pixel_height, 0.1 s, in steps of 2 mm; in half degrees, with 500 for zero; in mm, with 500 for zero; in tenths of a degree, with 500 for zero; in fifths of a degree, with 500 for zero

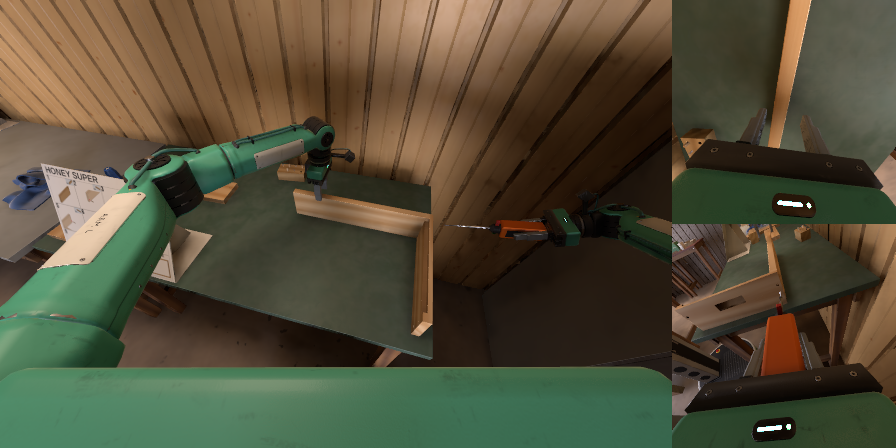R 546 542 423, -87 45 22, 30 13 94, 42. L -51 523 580, -1 100 0, -27 0 -96, 51. Base. Head 0 50. Camera 1459, 0 77 64, 100 0 0

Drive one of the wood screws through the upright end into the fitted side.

R514235447513498513490 L320190468500500500500 B500500500
